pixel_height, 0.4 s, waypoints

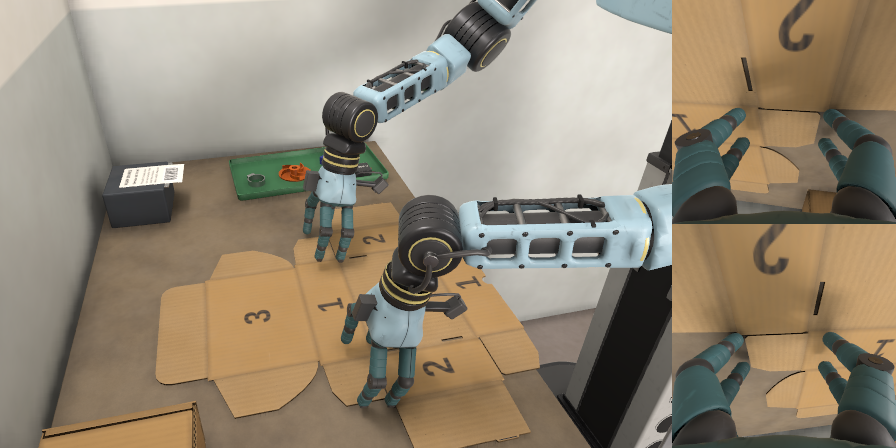R -26 530 750, -21 96 -17, 26 -11 -96, 82, tips 18 -50 131, 19 48 131, -19 48 131, -19 -48 131. L 39 530 468, -26 96 5, 20 11 -97, 81, tips 18 49 131, 19 -48 131, -19 -48 131, -19 48 131. Base. Camera 554, 0 55 83, 100 1 0

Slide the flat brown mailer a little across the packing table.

R344240023499500499497t501503500i500500500m500500500r500500500 L395366023501500500499t500499500i500500500m500500500r500501500 B500500500
